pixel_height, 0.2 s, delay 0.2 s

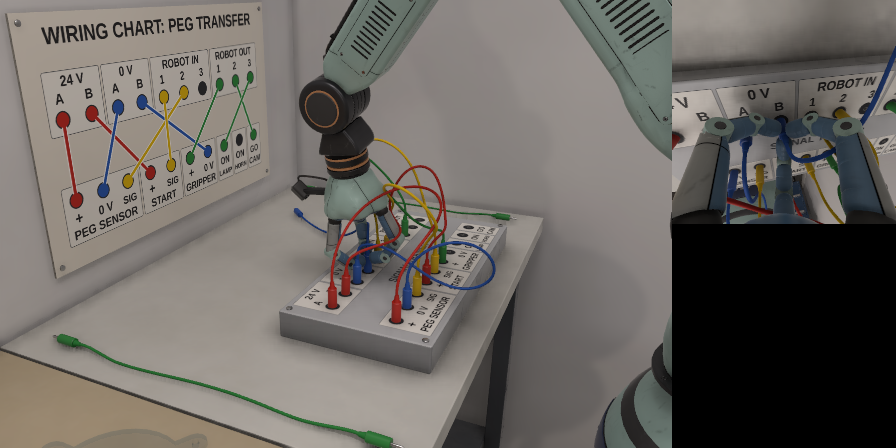R 44 381 839, 18 98 12, 83 -22 51, 8, tips 0 -12 133, 9 5 131, -11 6 132. Base. Camera 436, 0 36 93, 100 1 0

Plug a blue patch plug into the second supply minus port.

R368231103500500500530t500481501i518510501m482510501
